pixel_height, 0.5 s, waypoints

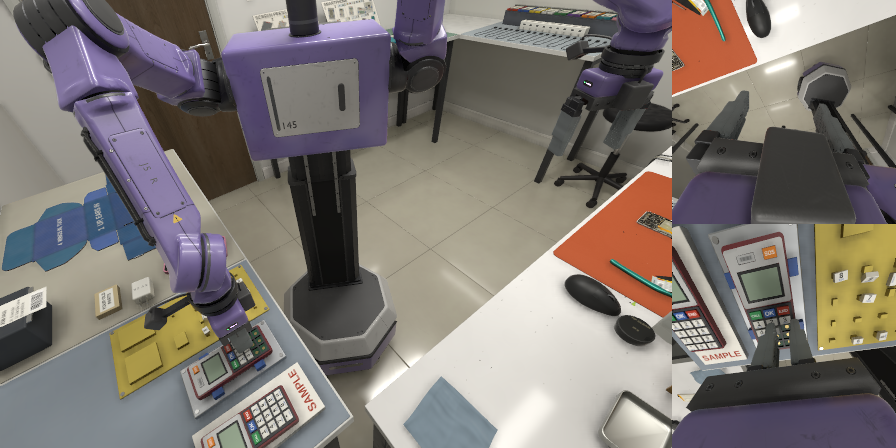R -211 517 276, 1 100 -1, -58 1 82, 19. L 425 301 509, 0 100 0, -99 0 -11, 94. Base. Camera 559, -5 67 74, 100 7 0

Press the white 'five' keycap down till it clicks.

R242343020501500500501 L585143257500500500500 B500500500
